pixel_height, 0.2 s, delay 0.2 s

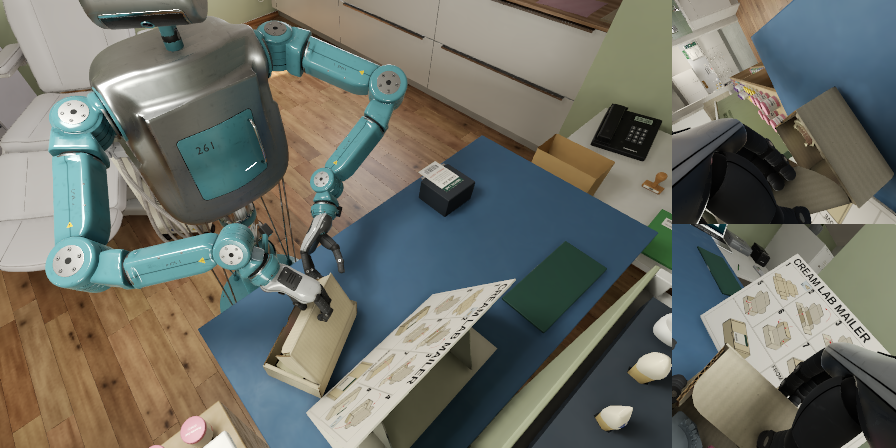R -93 731 369, 12 99 -6, 91 -13 -39, 30, tips 15 25 124, 21 70 126, 4 70 125. L -55 774 481, 50 35 -79, 86 -16 48, 29, tips 15 -25 124, 21 -69 126, 4 -69 125. Base. Camera 898, -5 77 63, 100 6 0

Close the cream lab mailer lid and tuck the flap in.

R303308148489500476485t501502500i500497499m500500500 L327275104500500500501t500500500i500500500m500498500 B500500500
